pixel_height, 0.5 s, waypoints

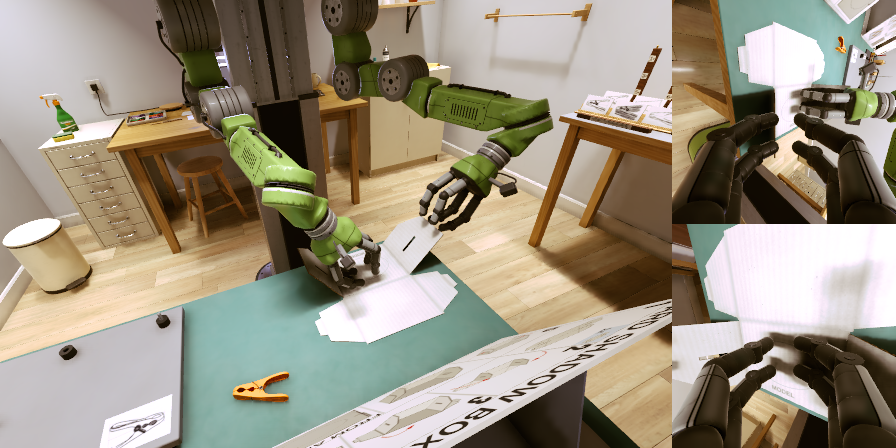R 24 444 476, 46 87 17, -81 49 -32, 21, tips 18 -18 147, 18 18 147, -18 18 147, -18 -18 146. L 180 368 538, -69 68 -26, -63 -74 -24, 16, tips 18 18 147, 18 -14 145, -18 -14 145, -18 18 147. Base. Camera 467, -4 56 83, 100 7 0

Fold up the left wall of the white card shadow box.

R362271017501500500509t500500500i500509503m500510503r500500500 L413214125500500501505i500495502m500494502r500500500 B500500500
